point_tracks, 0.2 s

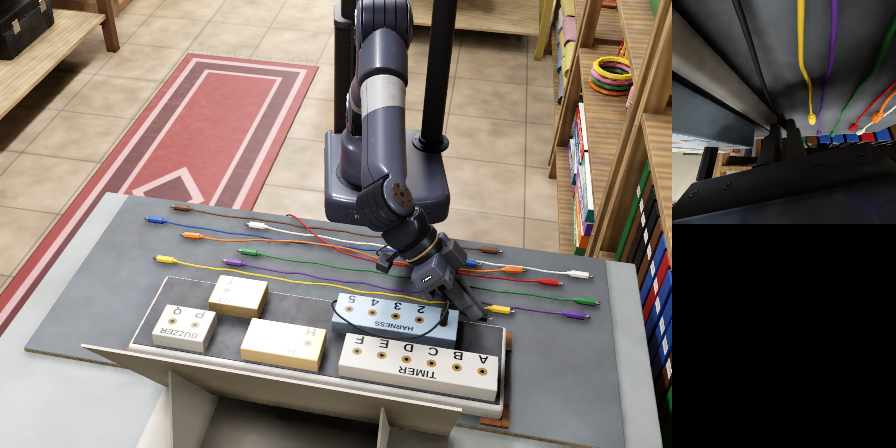R 218 135 1173, 64 74 20, 25 -45 86, 11. Base. Camera 1022, 1 -77 -64
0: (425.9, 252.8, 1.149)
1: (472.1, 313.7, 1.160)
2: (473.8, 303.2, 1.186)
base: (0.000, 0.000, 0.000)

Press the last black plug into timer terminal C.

0: (426.5, 229.8, 1.119)
1: (470.9, 292.3, 1.138)
2: (471.0, 286.0, 1.156)
